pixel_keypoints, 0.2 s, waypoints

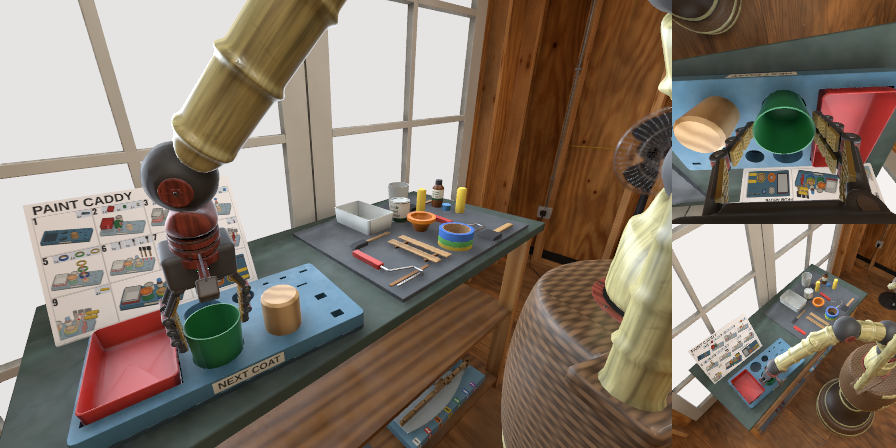R -208 170 511, -10 81 57, -85 23 -47, 90. Base. Camera 1278, -4 -93 -38

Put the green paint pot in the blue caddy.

R368579507408636503345671508
